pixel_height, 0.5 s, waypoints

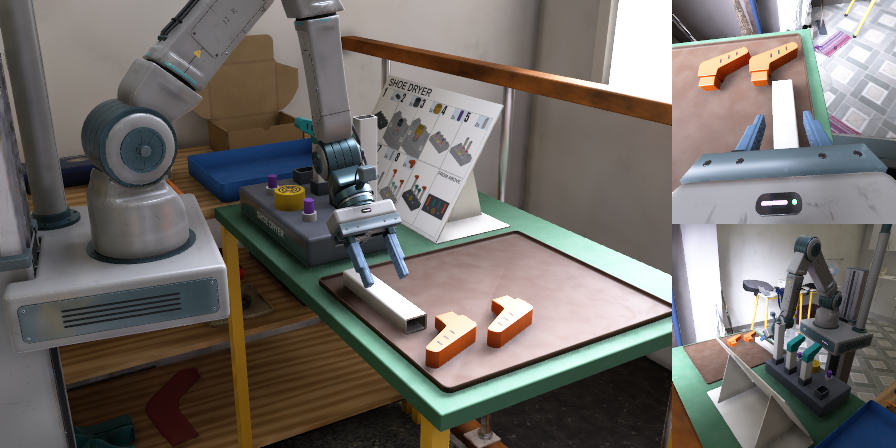R 70 496 1041, 33 71 -63, -89 0 -46, 54. Base. Camera 560, -1 36 93, 100 2 0

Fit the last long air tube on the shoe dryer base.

R383297020500499500500
